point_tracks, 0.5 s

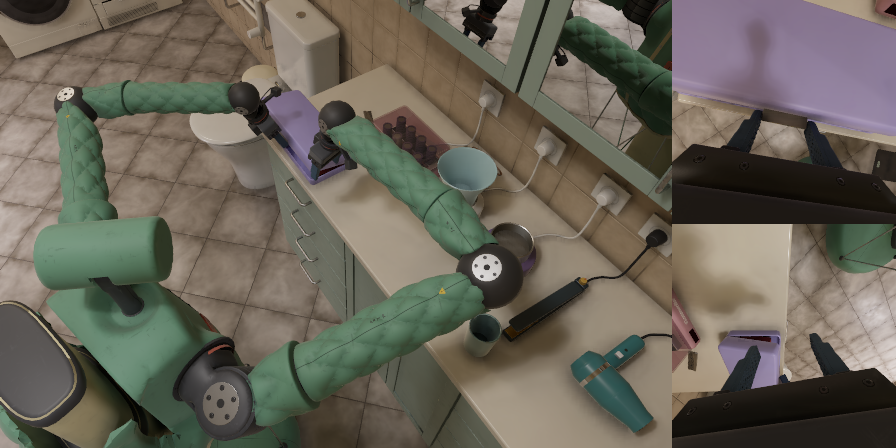R -29 -154 1335, -15 42 89, -68 61 -41, 70. L -178 -271 1543, 36 36 86, 53 68 -51, 60. Base. Camera 1990, -3 -58 -81
0: (330.7, 140.5, 1.228)
1: (335.5, 156.7, 1.353)
2: (312.6, 175.4, 1.317)
10: (258.8, 114.9, 1.440)
11: (283.9, 143.7, 1.523)
12: (271.8, 128.5, 1.564)
base: (0.000, 0.000, 0.000)

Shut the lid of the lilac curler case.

0: (330.8, 140.6, 1.228)
1: (335.6, 156.7, 1.353)
2: (312.6, 175.5, 1.317)
10: (257.8, 125.8, 1.468)
11: (284.4, 153.8, 1.547)
12: (270.8, 136.4, 1.594)
base: (0.000, 0.000, 0.001)
